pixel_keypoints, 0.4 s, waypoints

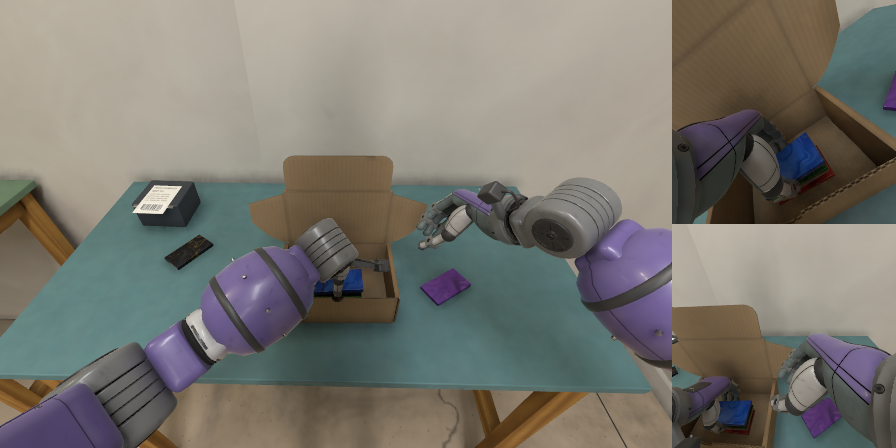R 153 18 544, -58 52 63, 21 -65 73, 26, tips 15 26 125, 21 68 125, 4 67 125, -13 68 122. L 4 112 659, 1 74 67, 0 67 -74, 50, tips 15 -14 124, 21 -79 126, 4 -80 125, -12 -76 121. Base. Head 0 42. Camera 580, 0 -74 -67

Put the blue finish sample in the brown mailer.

R650453500588530497588500504t500500500i500500500m500500500r500500500 L502521507501606504501561510t500503500i500496500m500496500r500496500 B500500500
